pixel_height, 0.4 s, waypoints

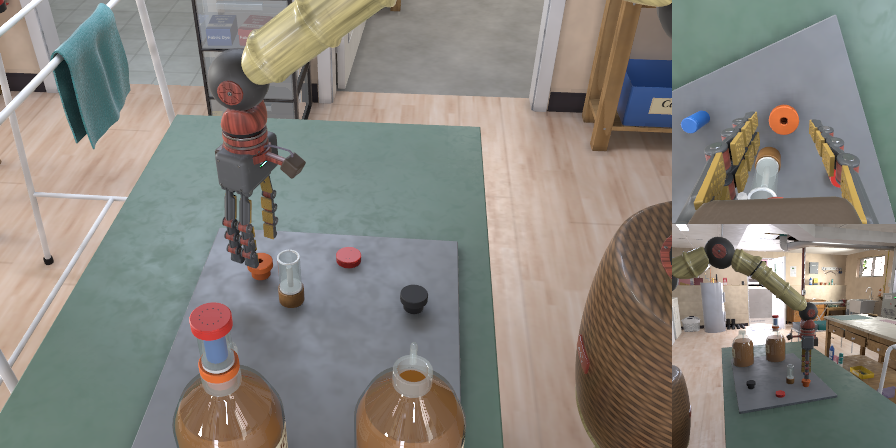R -140 714 881, 0 100 0, 46 0 89, 62. Camera 799, -1 61 79, 100 2 0

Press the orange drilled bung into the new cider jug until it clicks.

R258253054500500500473
